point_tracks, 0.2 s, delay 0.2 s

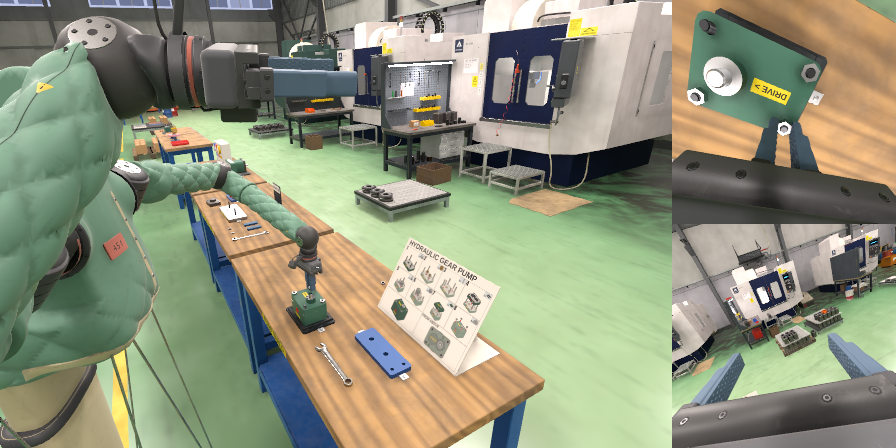R -4 -153 389, 98 -5 18, 18 47 -87, 110. L -98 243 1476, 5 92 39, -60 -28 75, 16. Base. Camera 881, -5 -92 -38
0: (209.2, 71.6, 0.367)
1: (321.3, 67.3, 0.445)
2: (343.3, 83.6, 0.332)
10: (307.7, 257.9, 1.430)
11: (307.4, 283.2, 1.490)
12: (312.5, 287.0, 1.463)
base: (0.000, 0.000, 0.000)

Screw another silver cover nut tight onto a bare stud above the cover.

0: (209.8, 71.8, 0.367)
1: (321.8, 67.4, 0.445)
2: (344.0, 84.0, 0.332)
10: (307.8, 258.0, 1.430)
11: (306.8, 282.8, 1.493)
12: (313.3, 287.6, 1.459)
